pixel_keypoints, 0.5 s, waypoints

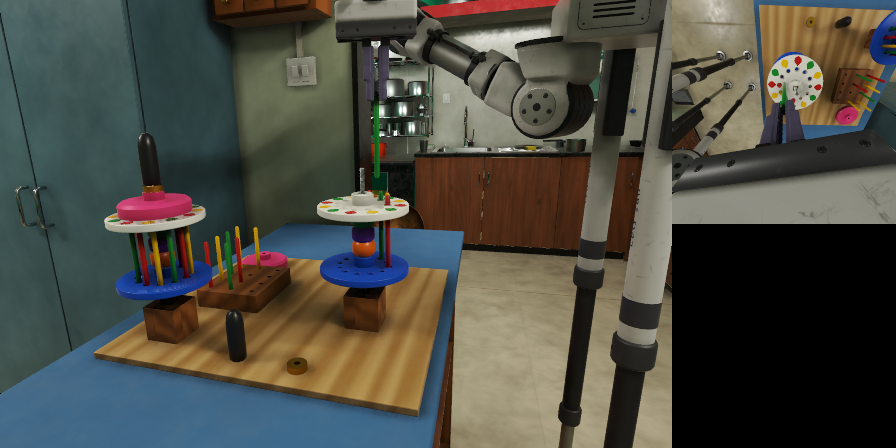R 59 -193 634, 4 97 25, -100 2 7, 7. Base. Camera 1172, -4 -97 -25

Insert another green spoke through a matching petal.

R542274535549398533536399532
